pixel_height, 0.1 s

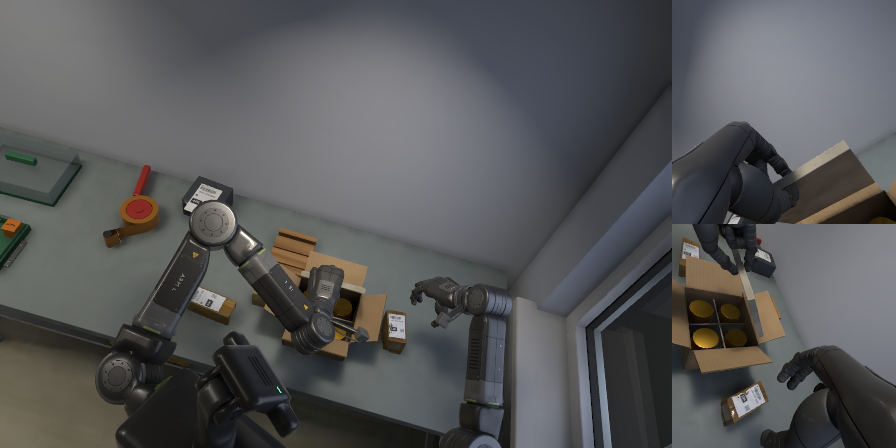R 406 1126 664, 0 100 0, -53 0 85, 55, tips 15 12 125, 24 82 126, 6 82 126, -10 40 66, -21 39 59. L 177 1120 722, 14 80 59, -15 60 -79, 2, tips 15 -33 124, 16 -55 125, 7 -45 63, -10 -43 56, -22 -42 51. Base. Camera 1387, 13 77 62, 99 -16 0

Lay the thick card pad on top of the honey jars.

R425310260500500500501t500500500i500500500m500500500r500500500l500500500 L330287237500500500498t501487496i502513495m500500500r500500500l500500500 B500500500
